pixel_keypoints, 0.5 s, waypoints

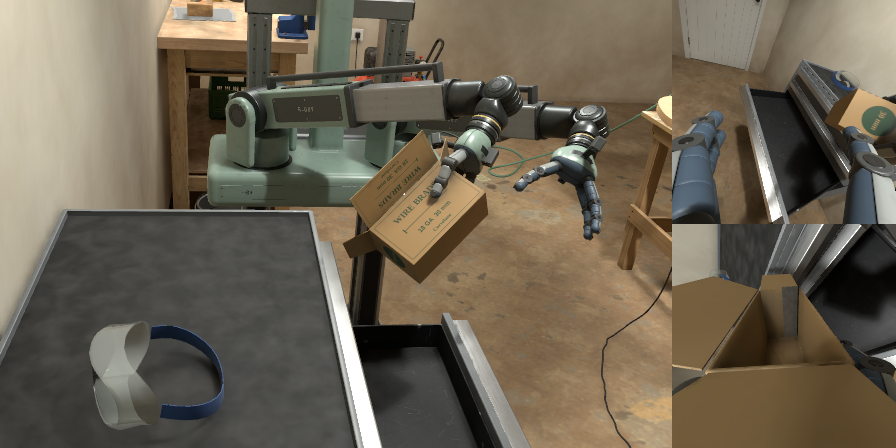R 181 -35 1227, -51 81 -30, 26 47 84, 69, tips 0 -45 145, 12 41 147, -12 41 147. L 391 -30 1257, -46 68 -57, -84 -53 4, 126, tips 0 75 145, 12 -74 147, -12 -74 147. Camera 1575, 7 -89 -46

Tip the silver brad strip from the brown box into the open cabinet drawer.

R613430566595463544589508522t500515498i500487499m500487499 L736409500
